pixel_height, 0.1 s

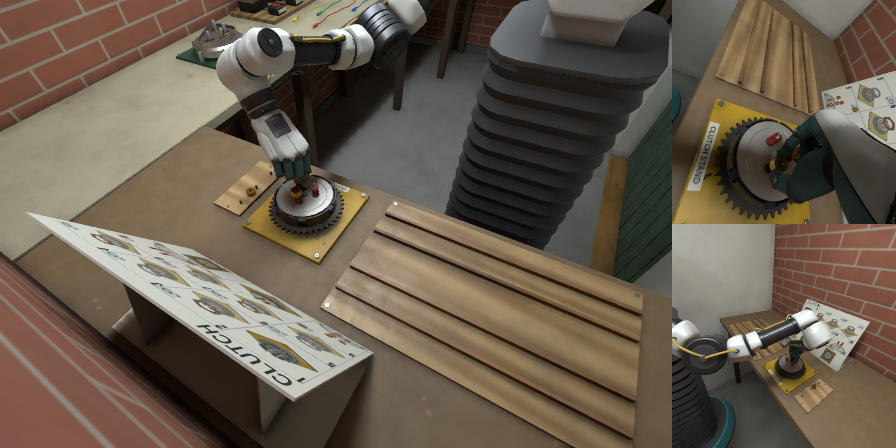R -105 472 533, 0 100 0, 62 0 -78, 6, tips 15 31 124, 16 60 125, 7 43 72, -9 40 64, -21 39 58. Base. Camera 558, -4 76 65, 100 6 0

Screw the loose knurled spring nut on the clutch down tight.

R297175085500532500494t503527490i505477489m500500497r500500497l500500498 B500500500
